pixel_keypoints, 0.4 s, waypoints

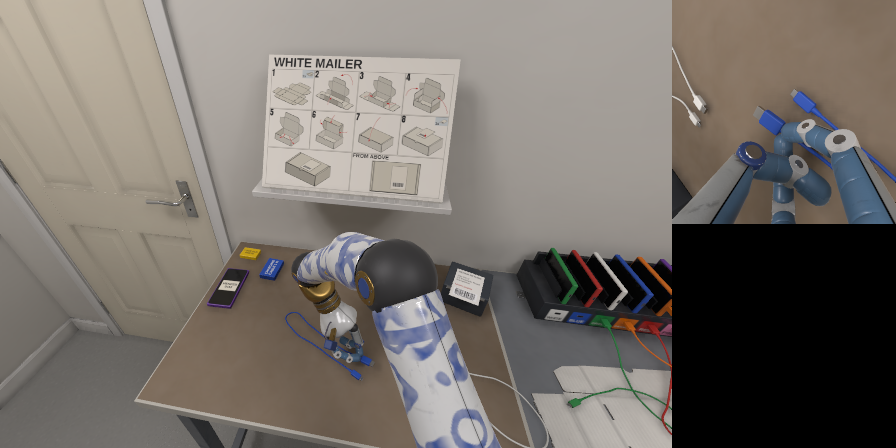R 55 312 722, 46 85 25, -68 16 71, 11, tips 0 27 99, 6 3 144, -6 3 144. Base. Camera 720, 0 -80 -60

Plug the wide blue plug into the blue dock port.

R499620470527682474519680468t500500500i489499494m511499494 B500500500
